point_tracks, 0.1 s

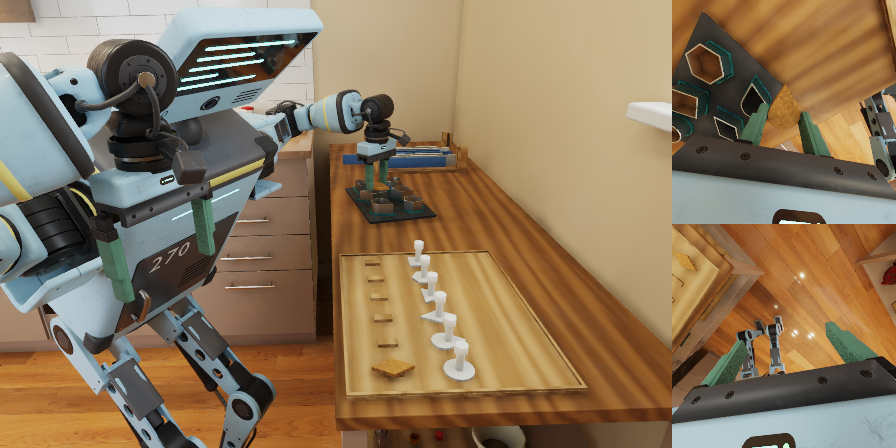R -193 47 533, 2 92 40, -50 36 -79, 110. L 115 -117 1313, 3 91 40, -74 29 -61, 43. Base. Camera 549, -2 -92 -40
0: (148.0, 163.5, 0.485)
1: (207.6, 242.0, 0.585)
2: (118.4, 291.0, 0.482)
10: (375.9, 140.2, 1.264)
11: (367.8, 184.6, 1.293)
12: (383.1, 179.3, 1.332)
base: (0.000, 0.000, 0.000)

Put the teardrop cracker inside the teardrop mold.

0: (148.2, 163.5, 0.485)
1: (207.8, 242.1, 0.585)
2: (118.6, 291.0, 0.482)
10: (375.5, 138.5, 1.311)
11: (367.7, 181.2, 1.342)
12: (382.3, 176.3, 1.379)
